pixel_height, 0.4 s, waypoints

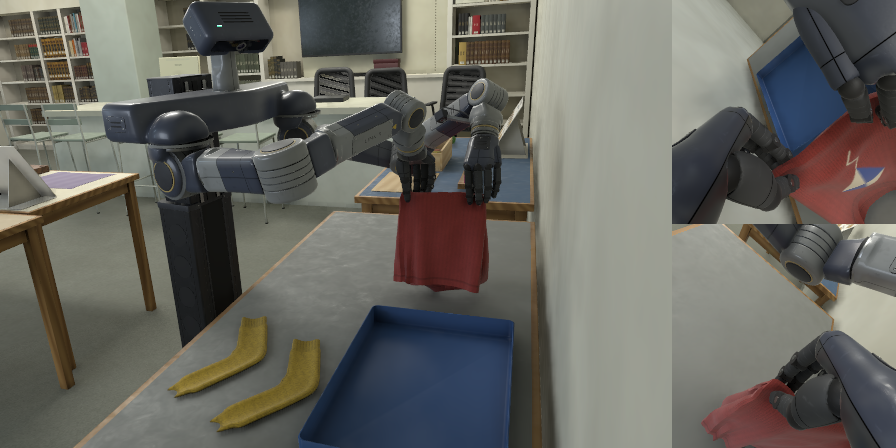R 151 339 1166, 0 100 0, 33 0 94, 1, tips 17 42 123, 19 59 127, 3 55 126, -13 50 122, -28 50 109. L 287 338 1121, 0 100 0, 33 0 94, 2, tips 14 -33 124, 21 -50 126, 3 -51 126, -13 -47 121, -28 -49 109. Base. Camera 599, -2 32 95, 100 5 0

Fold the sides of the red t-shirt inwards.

R408195260500500500499t502527486i500477491m501489495r500498499l500500500 L472197261500500500498t506464483i498520490m502511494r500500500l500499500 B520430498
